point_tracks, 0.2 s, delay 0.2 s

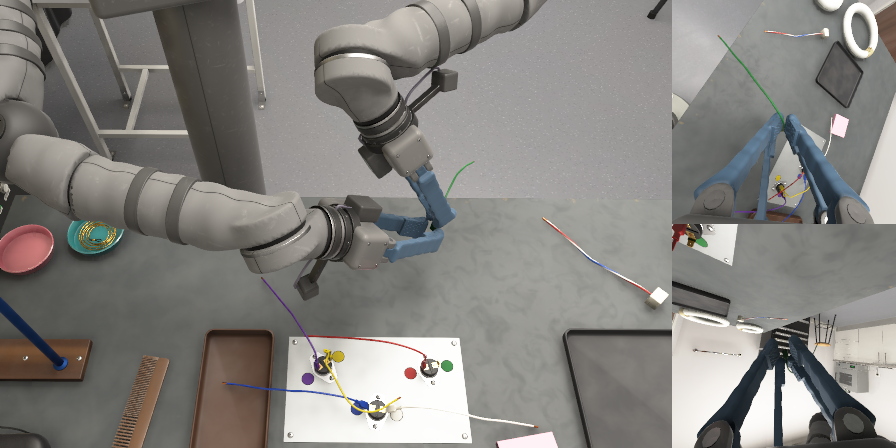R 121 14 803, 76 2 65, -55 -50 67, 16. L 141 -16 795, 49 62 61, 33 51 -79, 3. Camera 805, 0 -57 -82
0: (359.2, 232.2, 0.725)
1: (432.3, 240.4, 0.791)
2: (415.1, 226.7, 0.815)
10: (401.2, 149.4, 0.722)
11: (442.9, 215.6, 0.786)
12: (434.9, 207.2, 0.804)

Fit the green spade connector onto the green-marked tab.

0: (333.7, 218.9, 0.733)
1: (410.8, 235.5, 0.792)
2: (396.7, 220.7, 0.817)
10: (400.7, 152.2, 0.721)
11: (442.3, 217.5, 0.786)
12: (435.4, 209.9, 0.802)
